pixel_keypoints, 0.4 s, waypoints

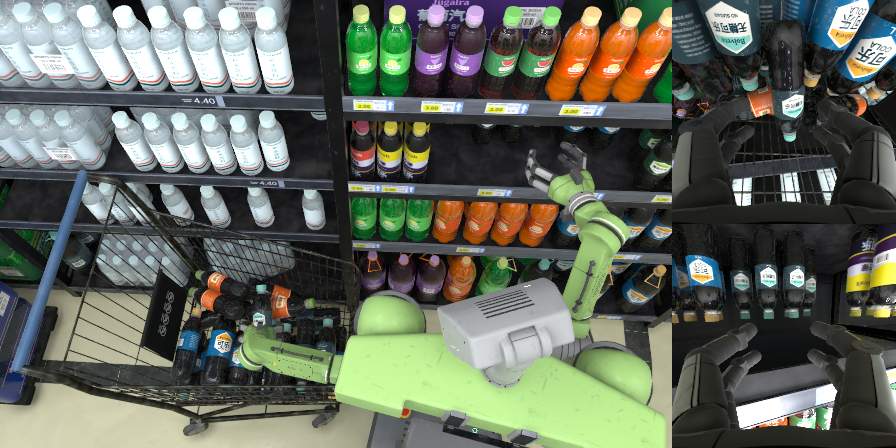R 492 -157 1349, -20 -71 67, -97 22 -6, 59, tips 18 -38 147, 18 38 146, -18 37 147, -18 -37 147. L -225 325 1789, -5 -5 100, -100 -4 -5, 76, tips 18 46 146, 18 -46 147, -18 -45 146, -18 45 146. Base. Camera 2432, -5 -46 -88

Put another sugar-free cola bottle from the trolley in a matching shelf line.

R734450500728391500692403500t500500500i500501500 L435636508413646498447643509t500500500i500499500m500500500r500500500 B500500500
